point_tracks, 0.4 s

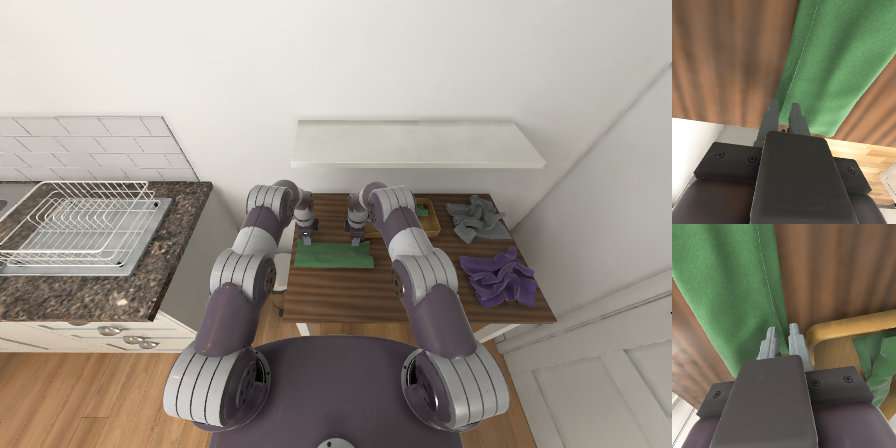R 77 65 974, 0 61 79, 0 -79 61, 18. L -110 62 976, 0 62 78, 0 78 -62, 18. Base. Head 0 52. Camera 844, 0 -61 -79
0: (356.2, 220.8, 0.879)
1: (354.5, 243.3, 0.963)
2: (354.0, 235.4, 0.985)
10: (304.4, 219.5, 0.882)
11: (307.0, 242.5, 0.964)
12: (307.6, 234.7, 0.988)
base: (0.000, 0.000, 0.000)
head: (0.001, 0.908)

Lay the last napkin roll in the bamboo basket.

0: (358.0, 219.1, 0.856)
1: (356.1, 242.9, 0.939)
2: (355.5, 233.8, 0.965)
10: (303.7, 218.6, 0.862)
11: (306.1, 242.6, 0.943)
12: (306.9, 233.6, 0.970)
